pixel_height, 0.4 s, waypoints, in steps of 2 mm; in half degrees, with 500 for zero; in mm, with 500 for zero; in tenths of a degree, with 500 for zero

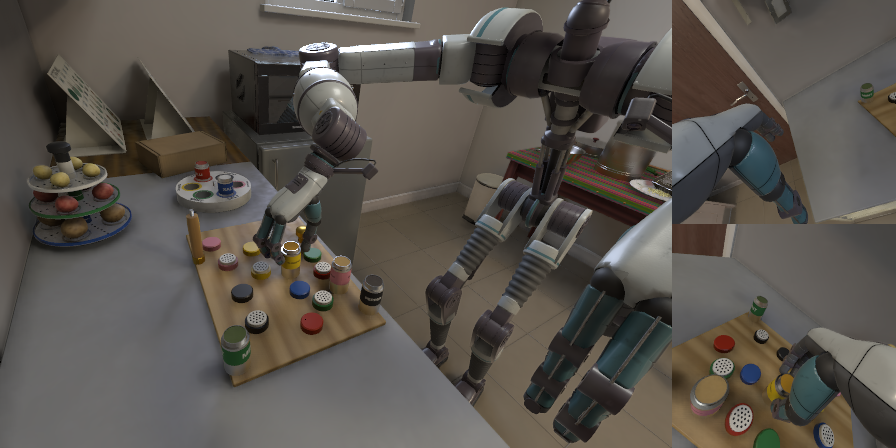R -51 417 553, 0 100 0, -78 0 -62, 46, tips 22 25 153, 30 91 154, 6 93 154. L 246 233 185, 0 100 0, 79 0 62, 119, tips 22 14 152, 30 -130 154, 6 -130 154. Base. Camera 1311, 5 53 85, 100 -10 0

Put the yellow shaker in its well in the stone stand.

R291249446500500500491t500508499i500494500m500496500 L585355539 B500500500
